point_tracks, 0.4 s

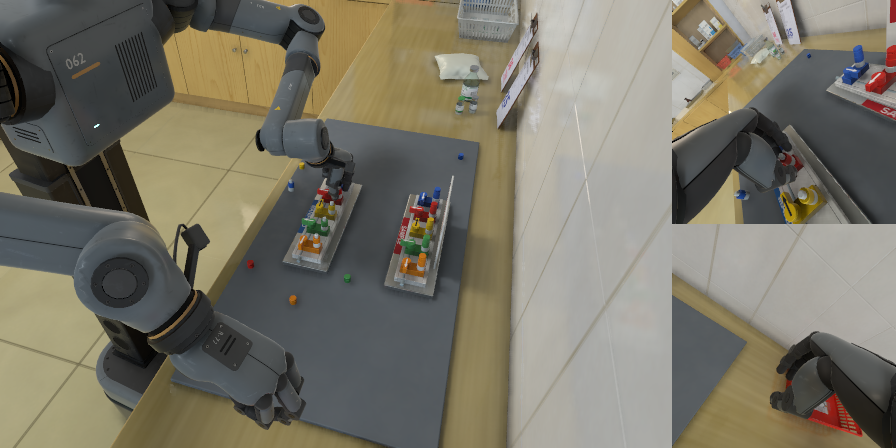R -82 195 527, 1 72 69, 93 25 -28, 28, tips 17 24 123, 25 68 125, 6 69 124, -13 40 67. L 7 -80 1070, 0 73 68, -43 62 -66, 21, tips 17 -28 123, 25 -65 125, 6 -65 125, -13 -40 67. Base. Camera 755, 0 -72 -69
0: (247.8, 336.0, 0.444)
1: (244.3, 387.1, 0.533)
2: (281.3, 401.9, 0.520)
3: (0.017, 0.024, 0.123)
4: (0.025, 0.068, 0.125)
5: (0.006, 0.069, 0.124)
6: (-0.013, 0.040, 0.067)
10: (338.0, 144.6, 0.987)
11: (334.1, 193.6, 1.056)
12: (341.6, 183.5, 1.083)
13: (0.017, -0.028, 0.123)
14: (0.025, -0.065, 0.125)
15: (0.006, -0.065, 0.125)
16: (-0.013, -0.040, 0.067)
base: (0.000, 0.000, 0.000)

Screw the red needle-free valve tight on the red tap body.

0: (247.7, 335.7, 0.444)
1: (244.1, 386.9, 0.534)
2: (281.2, 401.7, 0.520)
6: (-0.013, 0.040, 0.066)
10: (337.9, 144.7, 0.987)
11: (335.0, 192.2, 1.060)
12: (340.5, 184.9, 1.079)
13: (0.017, -0.033, 0.123)
14: (0.024, -0.059, 0.125)
15: (0.006, -0.062, 0.124)
